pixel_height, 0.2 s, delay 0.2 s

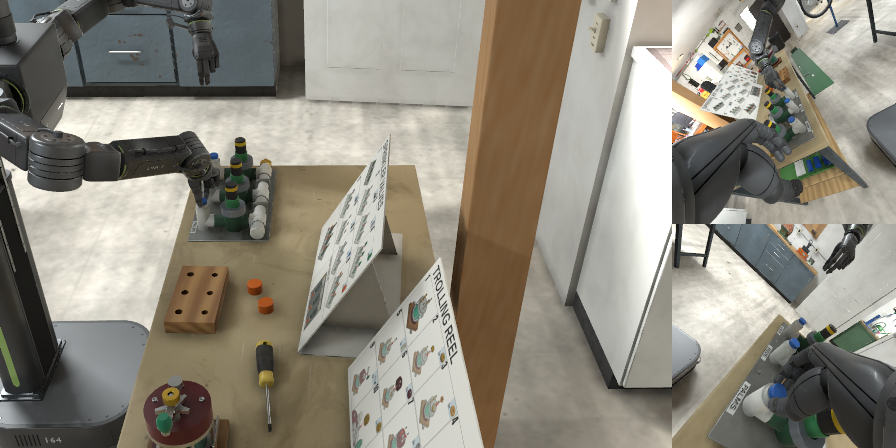R -310 911 1433, 0 100 0, 5 0 100, 16, tips 12 24 105, 20 52 105, 5 54 105, -8 36 47, -18 35 43. L -357 792 1859, 1 100 0, -29 0 96, 31, tips 13 -17 105, 20 -61 105, 6 -61 105, -9 -34 55, -18 -32 50. Base. Camera 995, 0 56 83, 100 -1 0

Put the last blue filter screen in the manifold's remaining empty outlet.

R200197085500497500505t500497500i500503500m500502500r500500500l501499501 L202077203t500500500i500501500m500500500r500500499l500500500 B500500500
